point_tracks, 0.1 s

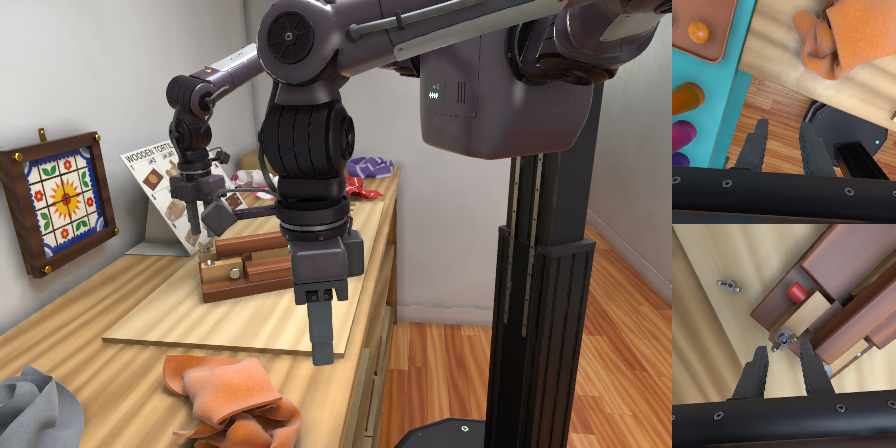R -287 13 1027, 4 95 32, 92 9 -38, 31. L -16 120 485, 4 94 32, -12 -32 94, 31. Base. Camera 1279, -4 -95 -32
0: (195.3, 175.0, 0.989)
1: (193.3, 228.0, 1.037)
2: (212.4, 230.3, 1.017)
10: (313.1, 230.2, 0.446)
11: (317.7, 327.2, 0.509)
12: (322.2, 354.4, 0.461)
base: (0.000, 0.000, 0.000)

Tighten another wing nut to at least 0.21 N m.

0: (195.4, 174.6, 0.988)
1: (191.0, 229.5, 1.025)
2: (214.9, 227.9, 1.029)
10: (313.3, 230.1, 0.446)
11: (317.9, 327.1, 0.509)
12: (322.4, 354.3, 0.461)
